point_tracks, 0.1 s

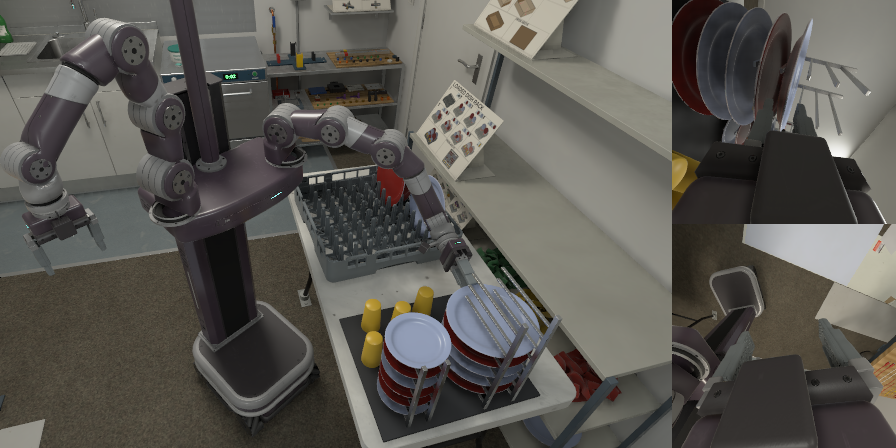R -546 65 897, -3 76 64, -70 45 -56, 94. L 363 165 1170, 26 78 -57, 8 -61 -79, 31. Base. Camera 1083, 3 -76 -65
0: (51.3, 208.8, 0.820)
1: (101.2, 241.2, 0.929)
2: (44.5, 267.7, 0.865)
10: (449.9, 247.8, 1.238)
11: (471.4, 278.9, 1.150)
12: (465.1, 288.2, 1.190)
base: (0.000, 0.000, 0.000)

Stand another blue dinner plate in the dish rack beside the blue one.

0: (51.3, 208.7, 0.820)
1: (101.2, 241.1, 0.930)
2: (44.5, 267.6, 0.865)
10: (450.7, 250.2, 1.233)
11: (472.4, 281.9, 1.147)
12: (466.6, 290.3, 1.184)
